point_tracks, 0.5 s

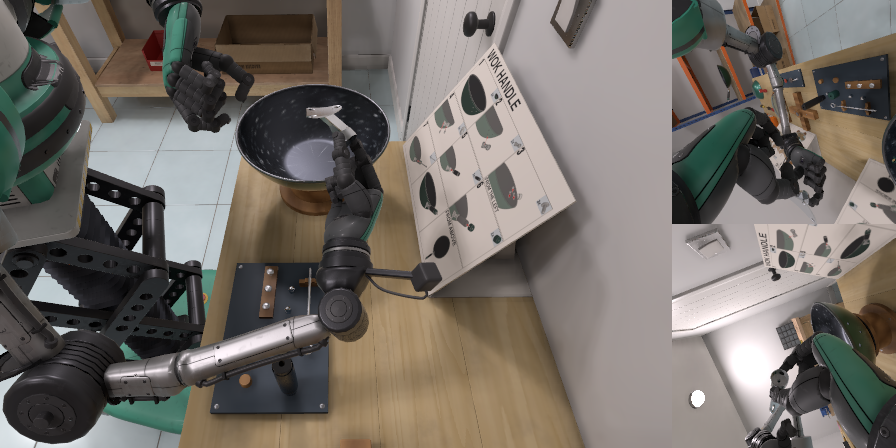R 13 -107 516, -29 -95 -11, 45 -24 86, 10, tips 16 29 124, 15 64 126, 7 45 63, -10 43 56, -22 42 51. L -128 -148 527, 79 56 24, 49 -82 29, 14, tips 17 -25 106, 17 -66 108, 6 -44 74, -10 -41 66, -21 -39 60. Base. Camera 646, -1 -62 -78
0: (370.8, 228.2, 0.529)
1: (339.5, 141.8, 0.503)
2: (349.6, 140.3, 0.529)
3: (0.016, 0.029, 0.124)
4: (0.015, 0.064, 0.126)
5: (0.007, 0.045, 0.063)
6: (-0.010, 0.043, 0.056)
7: (-0.022, 0.042, 0.051)
10: (157.8, 52.2, 0.498)
11: (246.0, 102.6, 0.532)
12: (231.5, 121.7, 0.523)
13: (0.017, -0.025, 0.106)
14: (0.017, -0.066, 0.108)
15: (0.006, -0.044, 0.074)
16: (-0.010, -0.041, 0.066)
17: (-0.021, -0.039, 0.060)
base: (0.000, 0.000, 0.000)

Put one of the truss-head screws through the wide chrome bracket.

0: (383.7, 234.5, 0.518)
1: (348.1, 149.4, 0.515)
2: (356.3, 149.0, 0.531)
3: (0.019, 0.066, 0.107)
4: (0.022, 0.027, 0.107)
6: (-0.011, 0.043, 0.055)
7: (-0.021, 0.041, 0.052)
10: (147.2, 79.2, 0.487)
11: (234.8, 130.0, 0.549)
12: (225.8, 146.5, 0.533)
13: (0.018, -0.028, 0.107)
14: (0.018, -0.066, 0.108)
16: (-0.010, -0.040, 0.067)
